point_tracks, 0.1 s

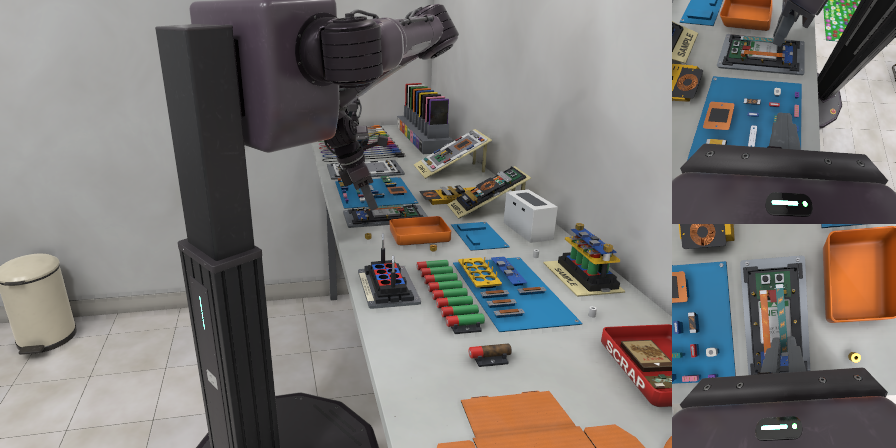R 93 -52 1389, 40 83 40, 13 38 -92, 10. L 47 -167 1565, 9 93 -34, -99 7 -8, 0. Base. Camera 1391, -3 -92 -39
0: (353.0, 162.2, 1.342)
1: (369.9, 200.8, 1.403)
2: (372.1, 204.8, 1.376)
10: (347.1, 129.2, 1.606)
11: (347.9, 165.7, 1.564)
12: (354.8, 165.2, 1.566)
base: (0.000, 0.000, 0.000)

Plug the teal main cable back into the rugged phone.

0: (352.2, 164.3, 1.343)
1: (369.8, 203.5, 1.399)
2: (371.1, 206.3, 1.381)
10: (347.2, 129.3, 1.606)
11: (348.0, 165.7, 1.564)
12: (354.9, 165.3, 1.566)
